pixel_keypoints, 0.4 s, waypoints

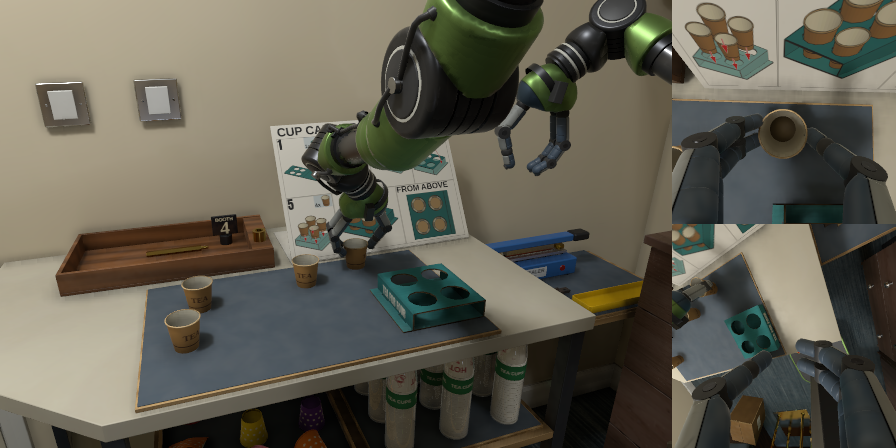R 308 -102 790, -18 92 36, 98 17 7, 26, tips 0 -22 146, 12 21 146, -12 21 146. L 41 40 954, -9 72 68, 97 -10 23, 44, tips 0 31 145, 12 -30 146, -12 -30 146. Base. Camera 1257, -2 -93 -36

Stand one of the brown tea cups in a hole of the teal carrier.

R710295500t500500500i500500500m500500500 L538429465541501466519504471t500492499i500507499m500506499 B500500500
